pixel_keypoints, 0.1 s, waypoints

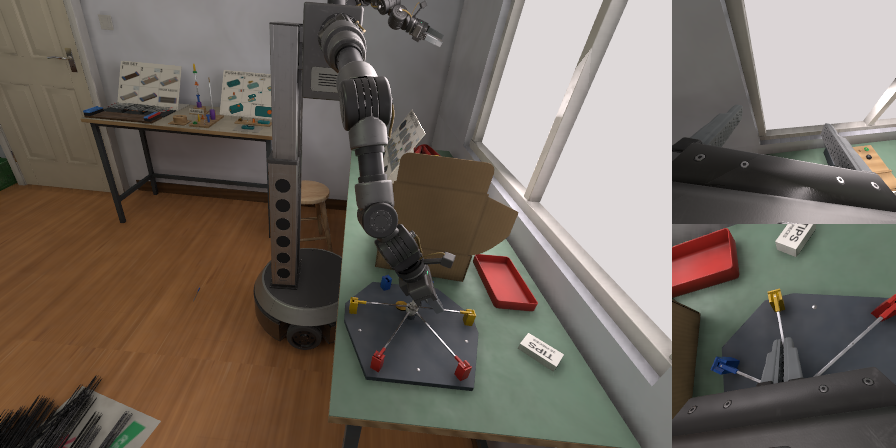R 245 199 820, 55 73 41, -7 53 -85, 3. L 454 -807 1488, 90 44 6, -27 65 -71, 110. Base. Camera 1395, 7 -85 -52

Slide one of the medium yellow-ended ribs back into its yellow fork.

R577572502599619498599625506 L578205500
